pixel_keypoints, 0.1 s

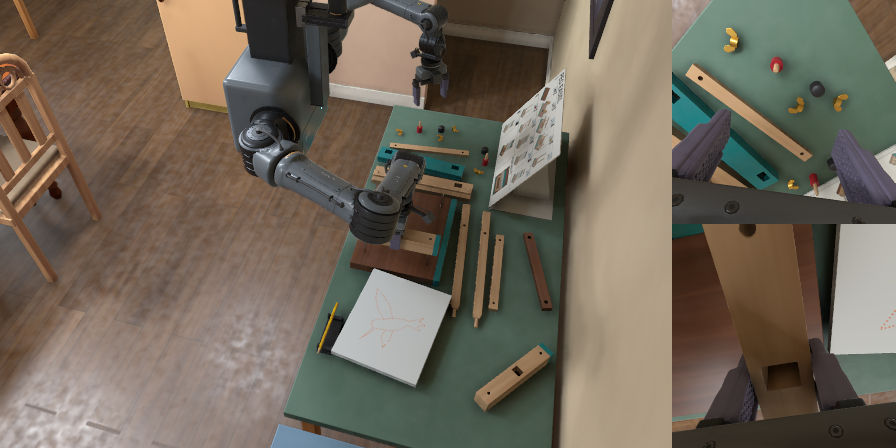R 177 42 1733, 2 66 75, -28 73 -63, 46. L 329 -442 2089, 8 70 71, 93 -32 21, 94. Base. Camera 1464, -2 -66 -75

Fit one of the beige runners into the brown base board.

R562481502562512500558534504 L593264500 B500500500
